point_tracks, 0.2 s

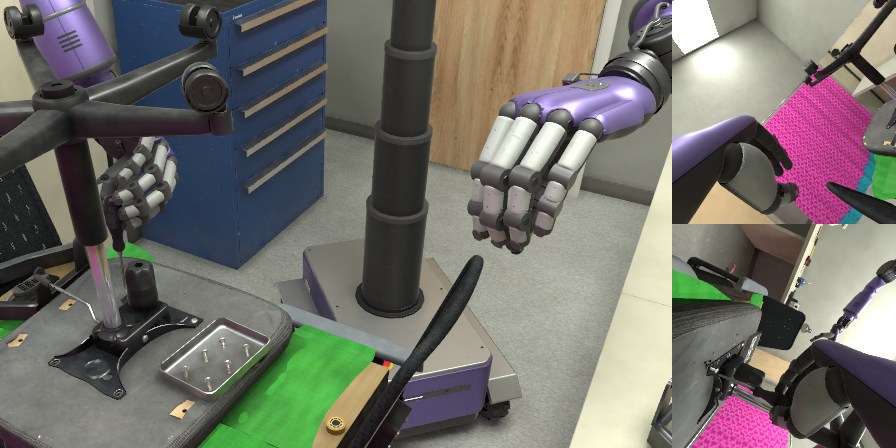R -398 -15 1340, -18 68 -71, 98 5 -20, 26, tips 26 55 217, 37 106 219, 7 109 219, -22 104 212, -48 107 191. L 214 6 934, -36 93 6, 72 24 65, 30, tips 26 -54 218, 37 -110 219, 7 -110 219, -22 -111 213, -48 -115 191. Camera 1605, 2 -86 -52
0: (140.8, 172.7, 1.425)
1: (104.7, 213.9, 1.345)
2: (128.0, 215.3, 1.336)
3: (0.026, 0.055, 0.217)
4: (0.037, 0.106, 0.219)
5: (0.007, 0.109, 0.219)
6: (-0.022, 0.104, 0.212)
7: (-0.048, 0.107, 0.191)
10: (540.2, 138.9, 0.927)
11: (515.3, 232.2, 0.950)
12: (492.7, 222.8, 0.918)
13: (0.026, -0.054, 0.218)
14: (0.037, -0.110, 0.219)
15: (0.007, -0.110, 0.219)
16: (-0.022, -0.111, 0.213)
17: (-0.048, -0.115, 0.191)

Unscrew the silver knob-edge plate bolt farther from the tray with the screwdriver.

0: (151.1, 173.6, 1.423)
1: (111.4, 213.1, 1.346)
2: (126.0, 215.2, 1.336)
3: (0.029, 0.083, 0.209)
4: (0.036, 0.086, 0.212)
5: (0.007, 0.105, 0.217)
6: (-0.021, 0.100, 0.211)
10: (540.2, 138.6, 0.927)
11: (515.3, 232.0, 0.950)
12: (492.7, 222.5, 0.917)
14: (0.036, -0.110, 0.220)
